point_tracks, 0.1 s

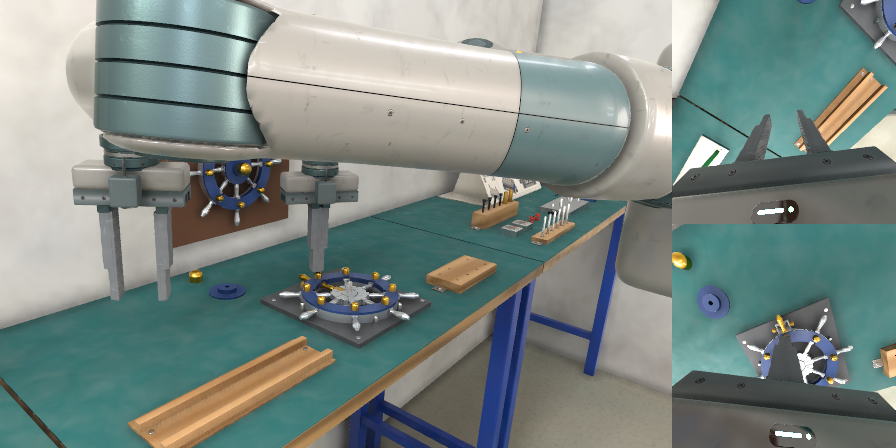R -35 71 951, -5 96 29, 94 -5 33, 0. L -256 85 689, -5 95 29, 100 2 9, 48. Base. Camera 1186, 4 -96 -29
0: (317.9, 198.1, 0.916)
1: (310.2, 263.0, 0.947)
2: (320.8, 262.1, 0.954)
10: (134.0, 199.1, 0.654)
11: (166.5, 288.1, 0.693)
12: (113.1, 287.5, 0.686)
base: (0.000, 0.000, 0.000)

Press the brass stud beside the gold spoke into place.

0: (318.0, 206.9, 0.925)
1: (310.6, 270.9, 0.956)
2: (321.1, 269.9, 0.963)
10: (133.1, 200.1, 0.654)
11: (165.8, 288.9, 0.692)
12: (112.3, 288.5, 0.686)
